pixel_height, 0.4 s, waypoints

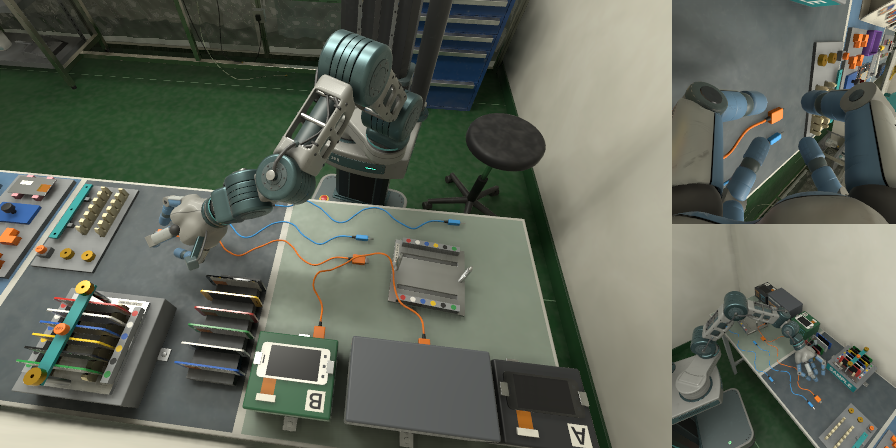R -349 602 355, -77 63 6, -39 -55 74, 53, tips 0 -36 157, 36 0 158, 0 36 158, -36 0 157. Base. Camera 689, 0 84 54, 100 0 0

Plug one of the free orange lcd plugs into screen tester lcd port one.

R162234055499511501499t500500500i500500500m500501500r500500500 B500500500
